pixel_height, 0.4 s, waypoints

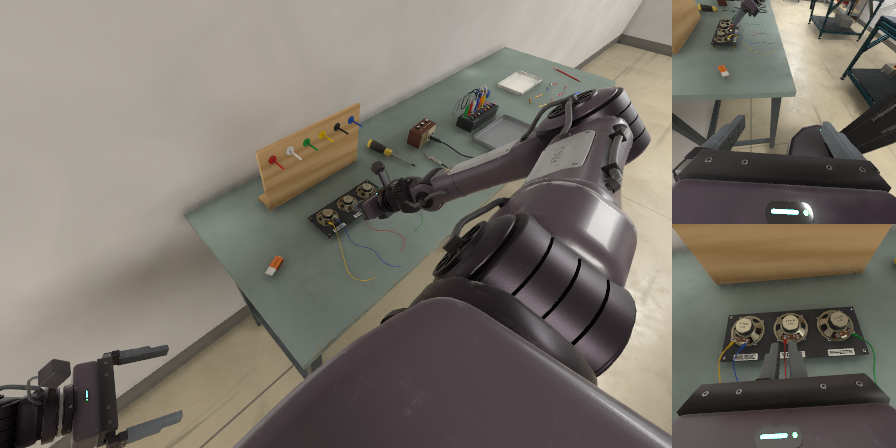R 69 649 618, -49 71 51, 72 0 69, 12. L -286 569 130, 73 56 40, 51 -5 -86, 110. Camera 712, 0 76 65, 100 0 0

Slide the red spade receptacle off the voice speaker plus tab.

R353207039500502499500 L165382143500500500500
